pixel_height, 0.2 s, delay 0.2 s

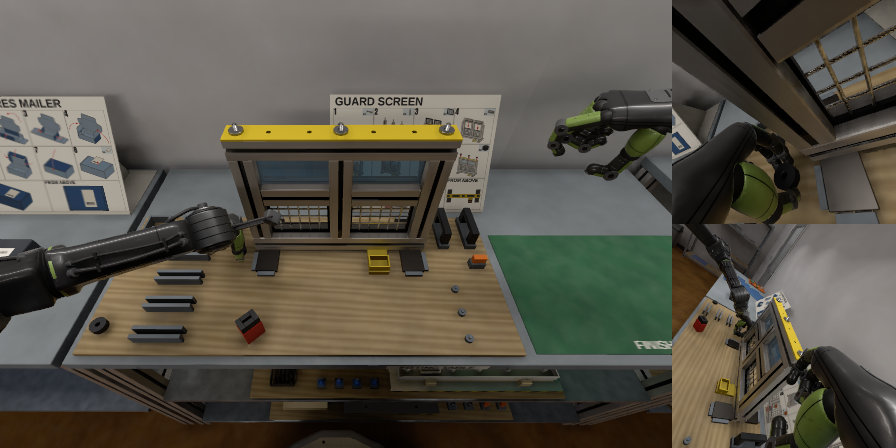R 339 283 362, -32 94 12, -88 -35 32, 25, tips 16 19 106, 17 75 108, 6 44 74, -10 40 66, -22 39 59. L -224 576 424, 0 100 0, 34 0 -94, 25, tips 15 -27 124, 23 -68 125, 6 -68 125, -9 -41 57, -21 -40 52. Base. Head 0 49. Camera 626, 0 75 66, 100 0 0

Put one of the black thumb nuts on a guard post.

R568164343500500500501t500500500i500500500m500500499r500500500l500500500 L220235125500468500485t500492498i499504499m500505499r499498499l500499499 B500500500
